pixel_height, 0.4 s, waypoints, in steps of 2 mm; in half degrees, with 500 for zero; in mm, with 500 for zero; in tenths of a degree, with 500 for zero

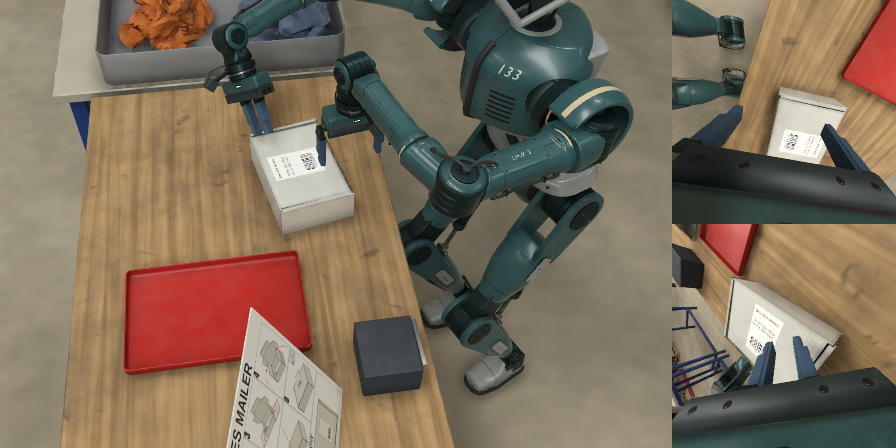R -163 1184 1268, 30 81 -50, -75 53 40, 25. L 31 1114 1125, -2 100 -1, -94 -2 -34, 109. Base. Camera 2112, 0 77 64, 100 0 0

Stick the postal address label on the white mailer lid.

R246085482500500500554 L349151499 B500500500
